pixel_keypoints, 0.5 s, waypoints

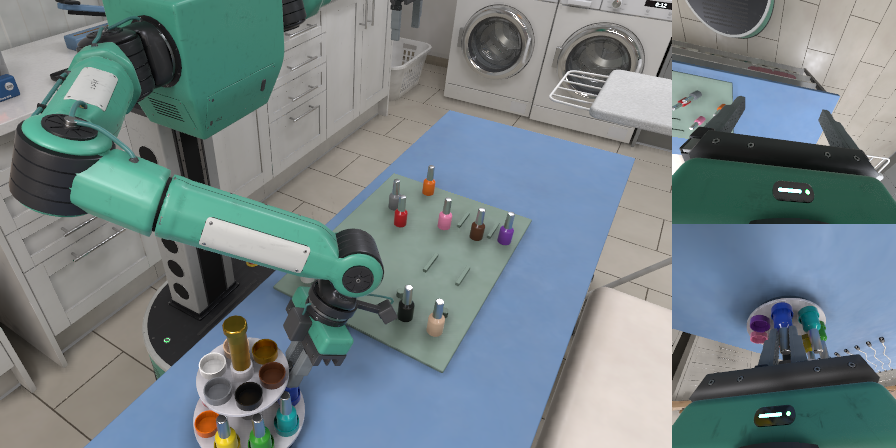R -66 220 762, -43 81 39, 40 56 -73, 15. L 179 -499 1316, 0 79 61, 52 -52 68, 110. Base. Camera 721, 1 -79 -61

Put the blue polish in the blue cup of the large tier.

R485633498452715495456731509 L572138500 B500500500
